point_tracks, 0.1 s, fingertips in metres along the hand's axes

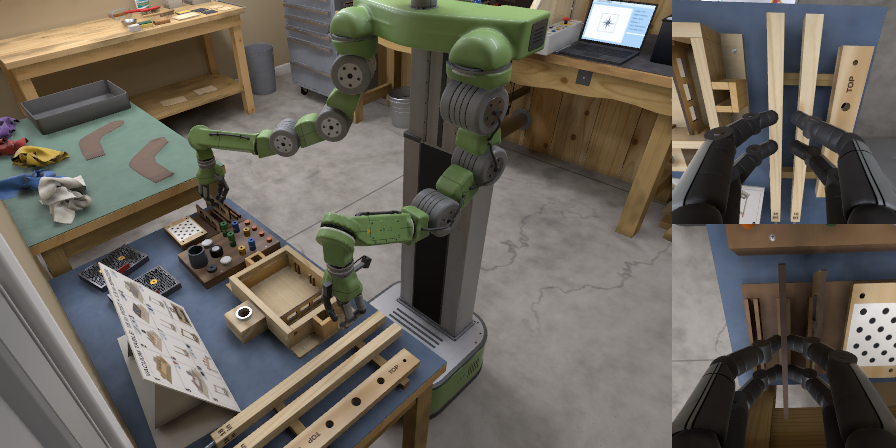R -436 -85 1705, 6 80 60, -75 43 -50, 0, tips 19 -7 146, 18 9 146, -18 9 146, -18 -7 146. L 20 220 1118, 6 80 60, 66 42 -63, 12, tips 18 14 147, 18 -14 146, -18 -14 146, -18 14 146. Base. Camera 1663, -6 -80 -60
0: (208.4, 171.3, 1.634)
1: (218.0, 198.7, 1.710)
2: (213.2, 200.9, 1.700)
3 thumb: (0.019, -0.007, 0.146)
4 index: (0.018, 0.009, 0.146)
5 middle: (-0.018, 0.009, 0.146)
6 ring: (-0.018, -0.007, 0.146)
10: (340.4, 278.5, 1.046)
11: (347.8, 318.8, 1.108)
12: (338.7, 311.5, 1.128)
13 thumb: (0.018, 0.014, 0.147)
14 index: (0.018, -0.014, 0.146)
15 middle: (-0.018, -0.014, 0.146)
16 ring: (-0.018, 0.014, 0.146)
base: (0.000, 0.000, 0.000)

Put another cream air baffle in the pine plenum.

0: (207.4, 162.3, 1.595)
1: (217.0, 190.8, 1.671)
2: (212.2, 193.1, 1.661)
3 thumb: (0.019, 0.009, 0.137)
4 index: (0.018, -0.016, 0.132)
5 middle: (-0.018, -0.017, 0.133)
6 ring: (-0.018, 0.017, 0.133)
10: (340.5, 278.5, 1.046)
11: (347.9, 318.9, 1.107)
12: (338.7, 311.5, 1.128)
14 index: (0.018, -0.014, 0.147)
15 middle: (-0.018, -0.014, 0.147)
16 ring: (-0.018, 0.014, 0.147)
